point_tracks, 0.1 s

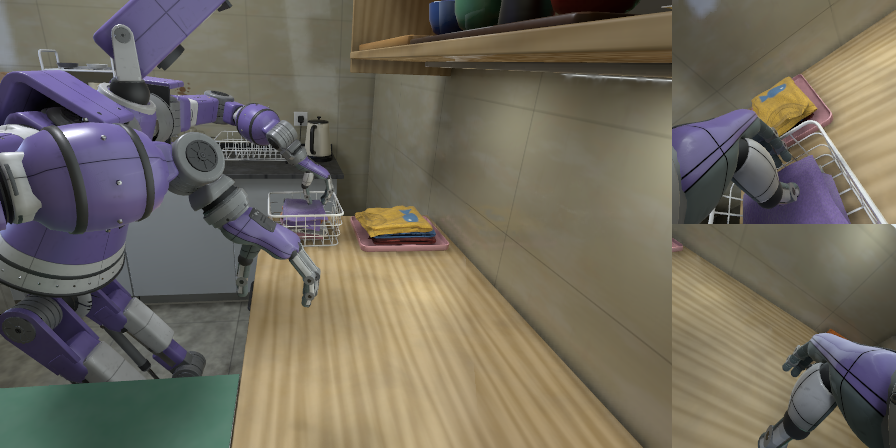R -93 101 596, -4 92 38, 100 4 2, 83, tips 15 -2 124, 21 95 125, 4 96 126, -12 96 122. L -59 -73 1205, -4 92 38, -98 5 -21, 29, tips 15 -25 124, 21 -68 126, 4 -69 125, -13 -69 122. Base. Camera 528, 4 -92 -38
0: (272.8, 216.0, 0.550)
1: (240.7, 287.6, 0.595)
2: (307.9, 289.9, 0.597)
3: (0.015, -0.002, 0.124)
4: (0.021, 0.095, 0.125)
5: (0.004, 0.096, 0.126)
6: (-0.012, 0.096, 0.122)
10: (316.9, 161.2, 1.159)
11: (308.3, 199.6, 1.200)
12: (323.8, 199.1, 1.210)
13: (0.015, -0.025, 0.124)
14: (0.021, -0.068, 0.126)
15: (0.004, -0.069, 0.125)
16: (-0.013, -0.069, 0.122)
base: (0.000, 0.000, 0.000)

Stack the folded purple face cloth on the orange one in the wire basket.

0: (272.7, 216.1, 0.550)
1: (240.7, 287.6, 0.595)
2: (307.9, 289.9, 0.597)
4: (0.021, 0.096, 0.125)
6: (-0.012, 0.096, 0.121)
10: (316.3, 162.6, 1.160)
11: (308.0, 200.9, 1.201)
12: (323.5, 200.3, 1.211)
15: (0.004, -0.068, 0.125)
